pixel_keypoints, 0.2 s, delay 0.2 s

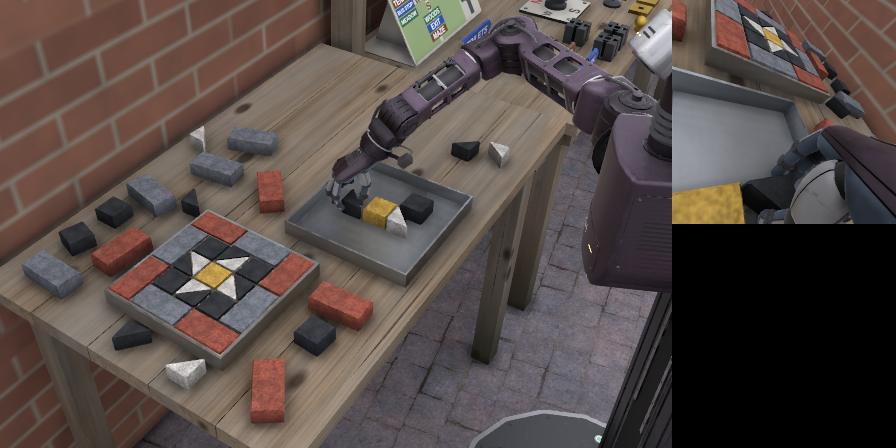R 28 -44 1544, 1 77 64, -98 14 -15, 28, tips 12 18 105, 21 58 106, 4 59 105, -8 34 48, -18 34 43. Base. Camera 1002, 0 -76 -65

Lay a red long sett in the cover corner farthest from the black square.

R511368485531440488490449484t500483500i499519500m501519500r500500507l501499506
